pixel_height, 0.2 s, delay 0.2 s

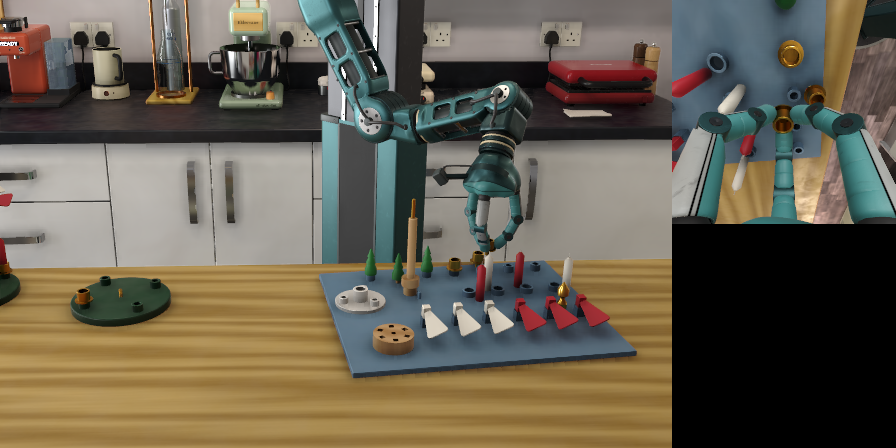R 273 522 1318, 1 100 0, 46 0 89, 17, tips 0 -18 152, 14 8 152, -14 8 152. Base. Camera 600, 0 35 94, 100 -1 0

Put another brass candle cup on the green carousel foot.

R434223109500507500485t500505498i493496497m508496497 B500500500
